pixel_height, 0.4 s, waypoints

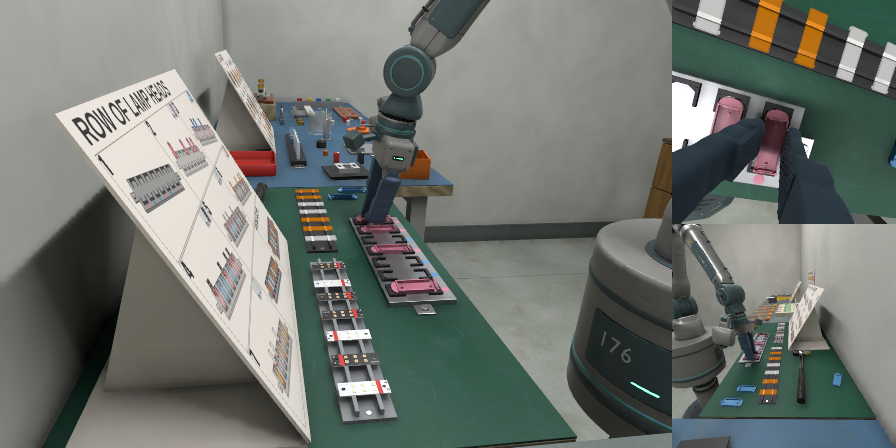R 71 286 824, -18 98 12, -13 -14 98, 20. Base. Camera 310, 1 35 94, 100 -2 0

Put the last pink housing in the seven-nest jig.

R370211023500500500504 B500500500
